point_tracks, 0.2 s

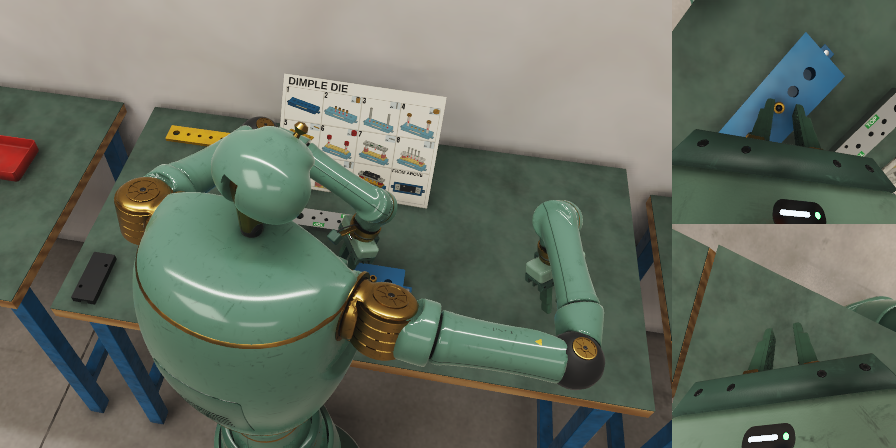R 450 164 1337, 15 82 56, -89 36 -28, 27. L 20 98 1542, -32 66 67, -34 -75 57, 27. Base. Camera 1352, 0 -61 -79
0: (554.8, 256.5, 1.270)
1: (561.5, 297.7, 1.344)
2: (543.7, 306.6, 1.330)
10: (360.9, 231.3, 1.461)
11: (339.9, 256.7, 1.555)
12: (346.7, 272.0, 1.529)
base: (0.000, 0.000, 0.000)

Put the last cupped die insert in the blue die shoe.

0: (554.6, 256.3, 1.270)
1: (561.4, 297.5, 1.344)
2: (543.6, 306.4, 1.330)
10: (348.8, 215.0, 1.471)
11: (328.0, 240.5, 1.566)
12: (336.1, 257.6, 1.536)
base: (0.000, 0.000, -0.001)
